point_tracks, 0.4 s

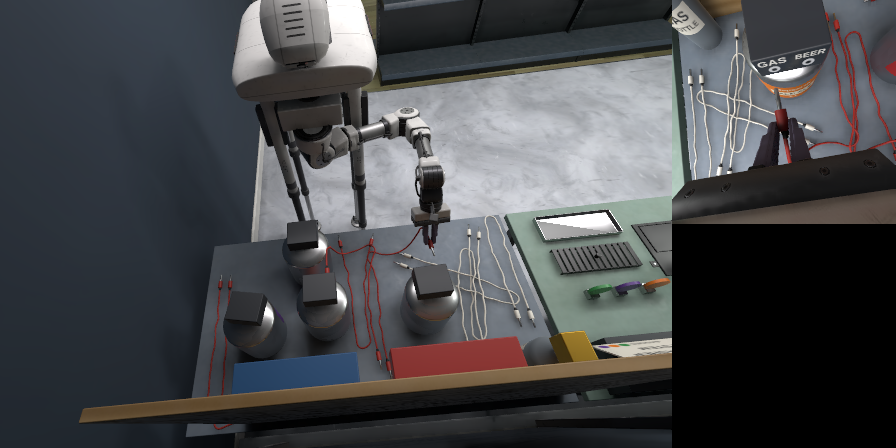R 309 52 1037, 13 85 52, -99 15 0, 15. Base. Camera 1910, -9 -53 -84
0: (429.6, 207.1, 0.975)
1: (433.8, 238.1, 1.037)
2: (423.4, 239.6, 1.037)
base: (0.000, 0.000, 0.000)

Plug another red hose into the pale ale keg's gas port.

0: (434.8, 215.2, 0.981)
1: (436.0, 245.3, 1.046)
2: (430.0, 246.1, 1.046)
